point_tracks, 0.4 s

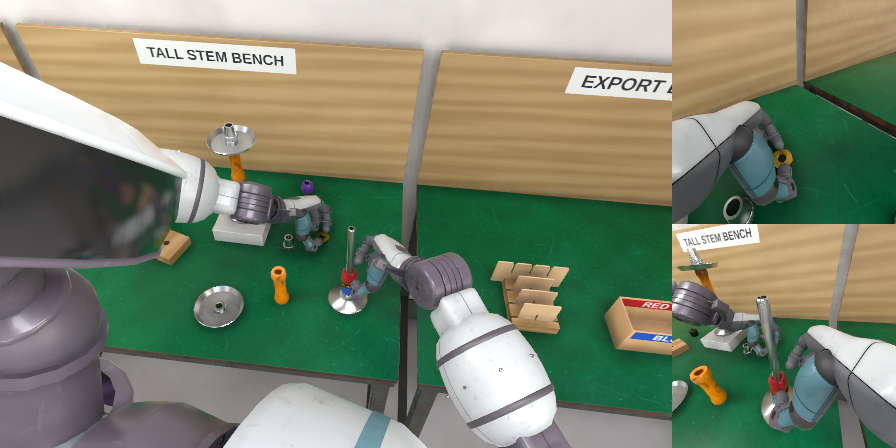R 43 110 961, -58 50 65, 13 -73 67, 26, tips 25 26 134, 25 89 135, 9 55 82. L -34 35 1151, 41 73 56, -37 69 -63, 16, tips 24 -31 134, 26 -81 136, 9 -54 93. Base. Camera 865, 1 -69 -73
0: (391.3, 248.6, 0.884)
1: (353.6, 282.8, 0.946)
2: (355.7, 265.5, 0.977)
3: (0.025, 0.026, 0.134)
4: (0.025, 0.089, 0.135)
5: (0.009, 0.055, 0.082)
10: (301.0, 201.7, 1.084)
11: (319.1, 241.5, 1.140)
12: (324.5, 231.7, 1.162)
13: (0.024, -0.031, 0.134)
14: (0.026, -0.081, 0.136)
15: (0.009, -0.054, 0.093)
base: (0.000, 0.000, 0.000)

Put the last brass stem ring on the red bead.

0: (415.3, 251.0, 0.888)
1: (371.7, 285.9, 0.938)
2: (372.5, 264.4, 0.977)
3: (0.021, 0.018, 0.143)
4: (0.022, 0.098, 0.144)
5: (0.009, 0.054, 0.092)
10: (301.0, 201.3, 1.083)
11: (320.2, 239.0, 1.143)
12: (323.3, 233.4, 1.156)
13: (0.025, -0.035, 0.132)
14: (0.027, -0.077, 0.133)
15: (0.009, -0.054, 0.089)
